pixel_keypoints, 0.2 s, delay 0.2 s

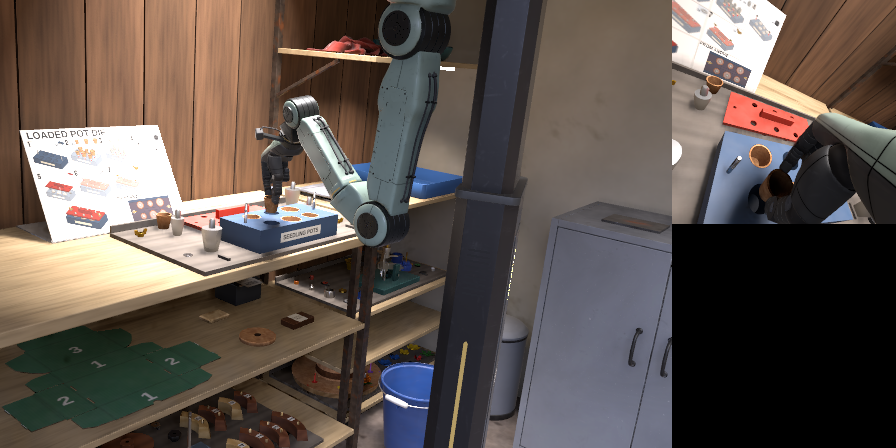R -168 -77 1725, -9 96 25, -39 -26 88, 21, tips 19 27 149, 20 82 151, 8 52 85, -13 49 76. Base. Camera 528, 8 -96 -25

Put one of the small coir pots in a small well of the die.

R439399503439468505435464501t500502500i500498500m500500500r500500500 B500500500
